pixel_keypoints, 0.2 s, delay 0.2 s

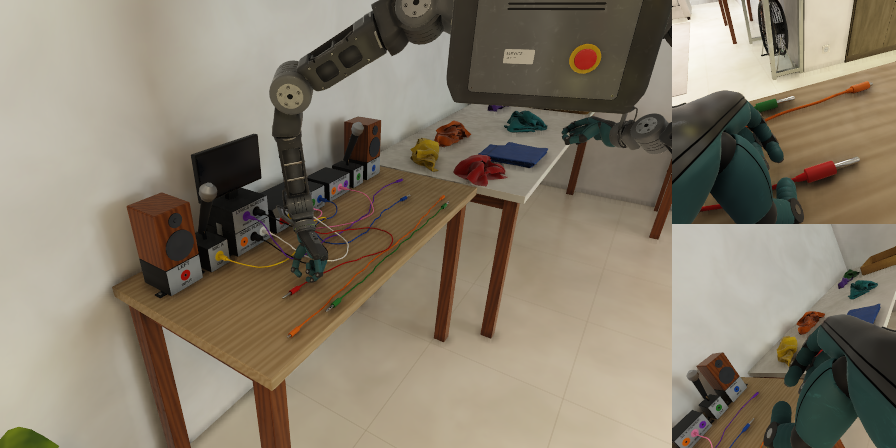R 611 -237 1221, -80 22 56, 37 -56 74, 9, tips 18 30 106, 18 64 108, 7 43 75, -10 40 66. L -91 156 1237, -30 95 8, -77 -29 56, 9, tips 17 -30 107, 18 -64 108, 6 -43 74, -10 -40 66. Base. Camera 726, -1 -89 -46

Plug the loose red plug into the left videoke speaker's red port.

R772346500722373497722365502t500500500i499500500m500500500r500500500 L475534502460594500465598504t500495499i501507500m500499499r500499500 B500500500
